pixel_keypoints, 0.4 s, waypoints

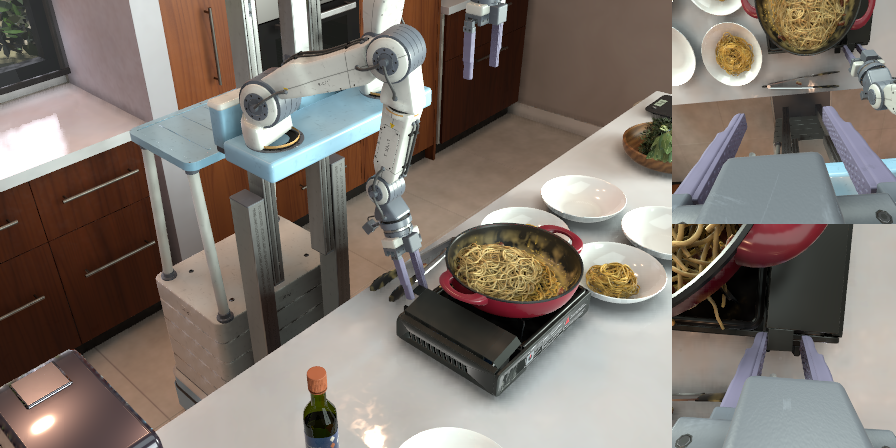R 177 143 1543, 30 91 28, -71 41 -57, 34. L 302 -327 1457, 4 83 55, -71 41 -57, 80. Camera 1081, -4 -83 -55

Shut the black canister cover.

R566526506587591505574606507 L647178500
